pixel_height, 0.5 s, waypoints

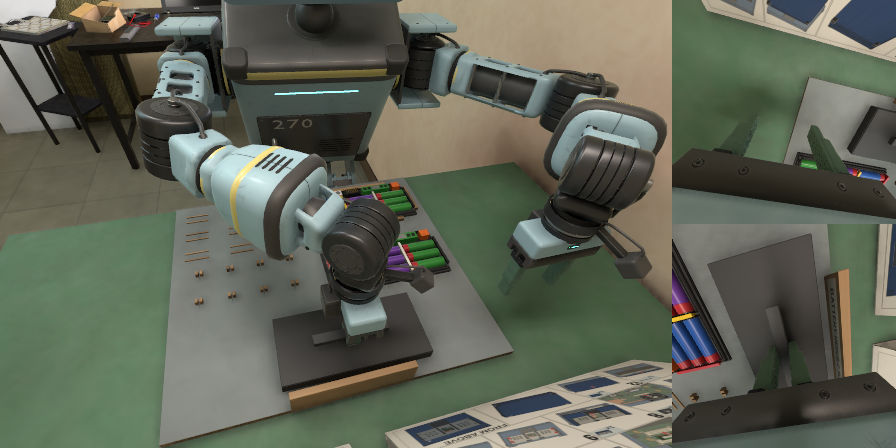R 37 502 272, 0 100 0, 24 0 -97, 15. L 312 446 330, 0 100 0, -97 0 -25, 69. Base. Camera 546, 2 71 71, 100 -3 0

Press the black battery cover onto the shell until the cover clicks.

R354291082500499500495 L528280099 B500500500
